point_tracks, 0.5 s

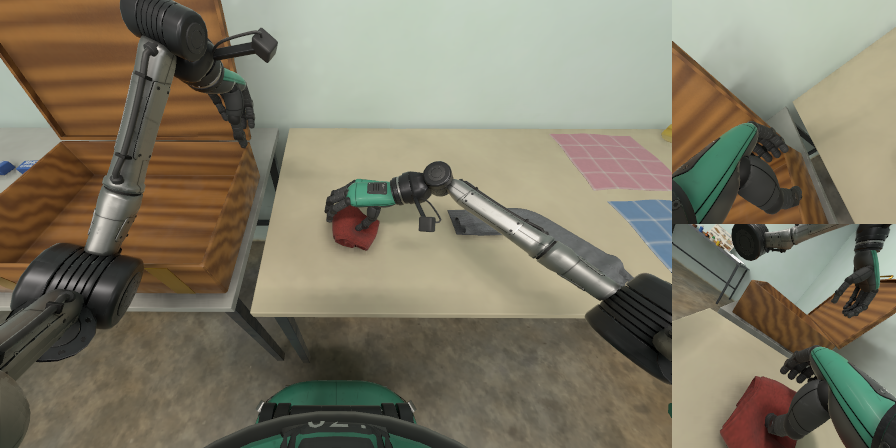R 22 -5 585, -40 53 75, -91 -34 -25, 59, tips 15 10 124, 21 84 126, 4 84 125, -12 85 122, -27 86 109. L -181 -186 495, -1 61 79, 6 79 -61, 51, tips 15 -14 124, 21 -79 125, 4 -80 125, -12 -80 121, -27 -82 109. Base. Head 0 45. Camera 1285, 0 -61 -79
0: (370.4, 188.6, 0.495)
1: (359.3, 226.3, 0.595)
2: (329.1, 214.9, 0.575)
3: (0.015, 0.010, 0.124)
4: (0.021, 0.084, 0.126)
5: (0.004, 0.084, 0.125)
6: (-0.012, 0.085, 0.122)
7: (-0.027, 0.086, 0.109)
10: (223.2, 62.4, 0.400)
11: (241.3, 140.3, 0.474)
12: (247.1, 120.5, 0.517)
13: (0.015, -0.014, 0.124)
14: (0.021, -0.079, 0.125)
15: (0.004, -0.080, 0.125)
16: (-0.012, -0.080, 0.121)
17: (-0.027, -0.082, 0.109)
base: (0.000, 0.000, 0.000)
head: (0.001, 0.786)

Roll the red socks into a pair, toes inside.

0: (370.5, 189.7, 0.498)
1: (359.7, 227.2, 0.597)
2: (329.1, 215.7, 0.577)
3: (0.014, 0.009, 0.124)
6: (-0.013, 0.084, 0.122)
10: (223.3, 62.5, 0.401)
11: (241.4, 140.3, 0.474)
12: (247.1, 120.5, 0.517)
14: (0.021, -0.080, 0.125)
15: (0.004, -0.081, 0.125)
16: (-0.013, -0.080, 0.121)
